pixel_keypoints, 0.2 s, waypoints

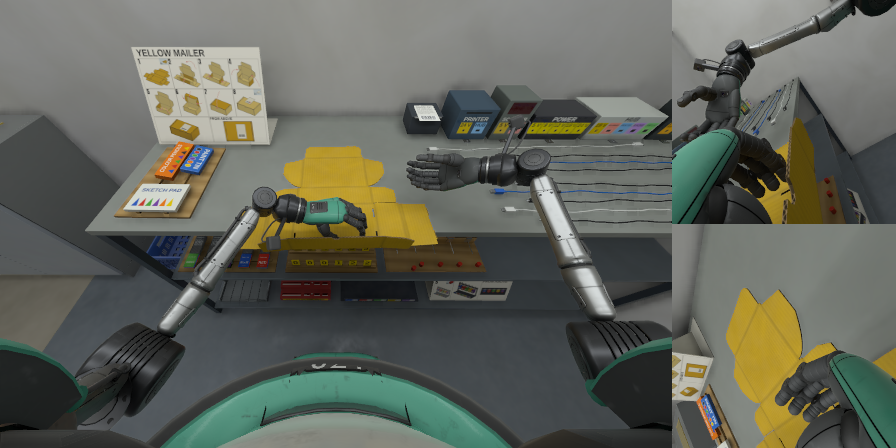R 199 -152 551, -99 -15 -2, -2 4 100, 46, tips 15 16 125, 21 77 125, 4 77 125, -12 77 122, -28 79 109. L 36 30 565, 52 54 67, -85 38 36, 45, tips 15 -17 124, 21 -77 125, 4 -77 125, -12 -77 122, -28 -79 109. Base. Head 0 50. Camera 1360, 0 -60 -80

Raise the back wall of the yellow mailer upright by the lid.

R619406578580386579571403582t500500500i500500500m500500500r500501500l500500500 L485485513501529515526515506t500501500i500499500m500500500r500500500l500500500 B500500500 E501500
